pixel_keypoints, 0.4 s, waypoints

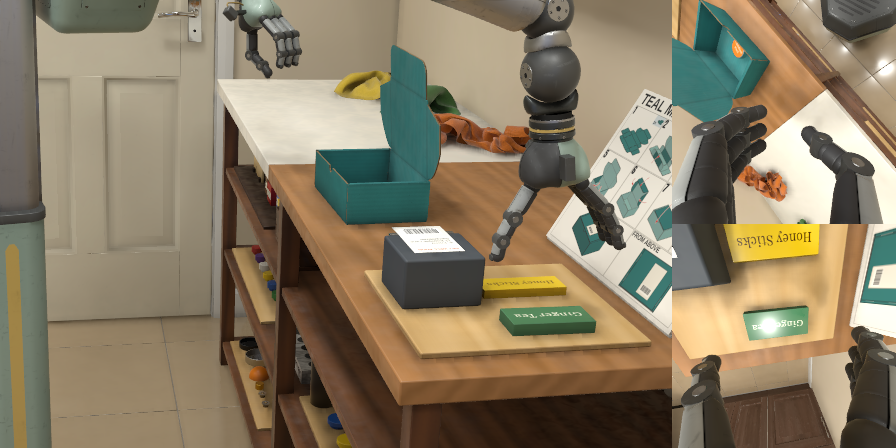R 297 28 1472, 8 96 26, 98 -13 17, 126, tips 0 -83 141, 23 81 143, 0 81 143, -23 81 143. L -121 -325 2221, 35 94 -1, -70 27 66, 40, tips 0 30 145, 23 -28 146, 0 -28 147, -23 -28 146. Base. Camera 1489, 5 -95 -32

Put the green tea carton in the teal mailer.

R713517529659646524757638526t500501500i500500500m500500500r500500500 L419179500429270501451252499t500500500i500500500m500499500r500500501 B500500500
